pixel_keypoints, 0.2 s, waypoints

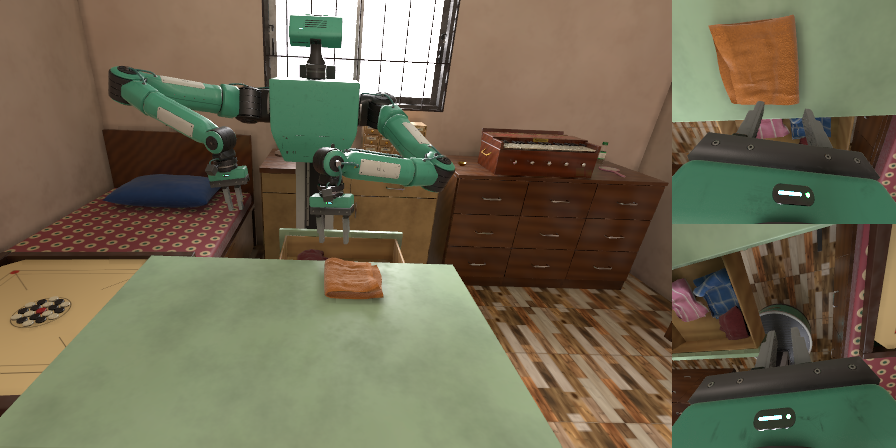R -318 -57 1158, 11 91 39, -99 10 3, 22. L -6 39 996, 5 95 31, -96 -3 26, 57. Base. Camera 1320, 4 -91 -40

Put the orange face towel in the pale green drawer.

R391417500 L490463470481529471509527477 B500500500
